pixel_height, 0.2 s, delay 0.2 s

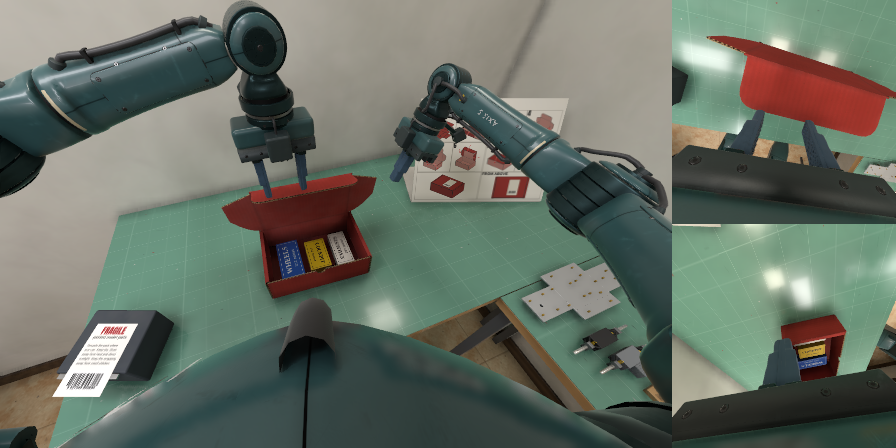R 146 368 479, -33 94 -11, 29 -1 -96, 0. L -90 277 334, 1 100 0, 94 -1 33, 51. Base. Head -5 49. Camera 549, 0 75 66, 100 0 0

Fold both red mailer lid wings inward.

R395175181500500500503 L251184282493468496500 B500500500 E500500
